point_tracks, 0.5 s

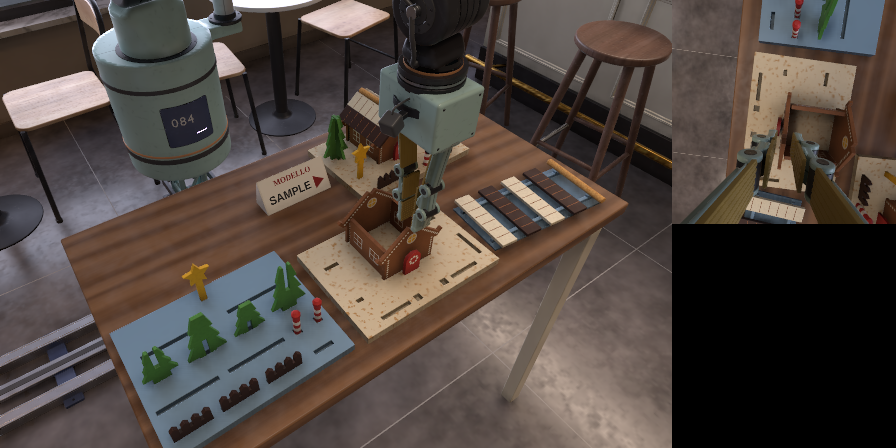R 128 -20 839, 1 71 70, -57 -57 59, 22. Base. Camera 723, -1 -71 -70
0: (420.9, 150.6, 0.755)
1: (422.0, 217.8, 0.826)
2: (405.0, 203.4, 0.851)
base: (0.000, 0.000, 0.000)

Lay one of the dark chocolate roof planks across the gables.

0: (457.9, 137.1, 0.786)
1: (463.4, 209.6, 0.846)
2: (430.6, 182.5, 0.895)
